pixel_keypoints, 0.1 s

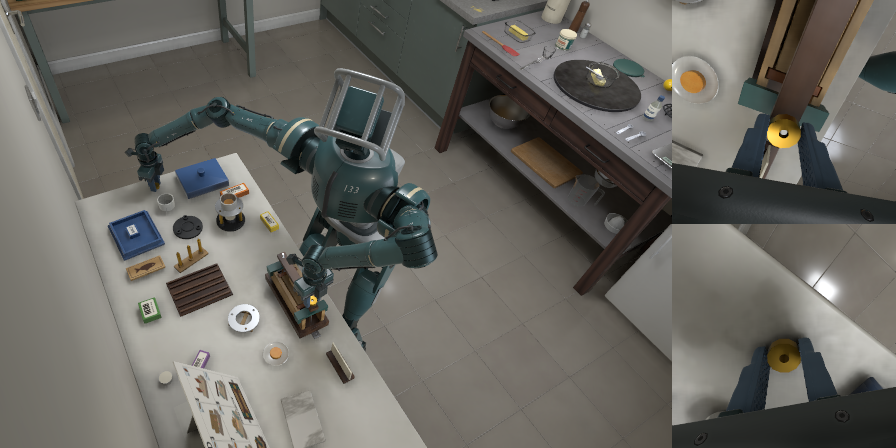R -698 -150 1927, -9 64 77, 18 -75 64, 29. L -72 228 1500, -8 64 76, 78 -43 45, 29. Base. Camera 1449, 9 -64 -76

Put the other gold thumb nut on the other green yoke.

R312397485316436488319426484 L477578500480607498471617502 B500500500
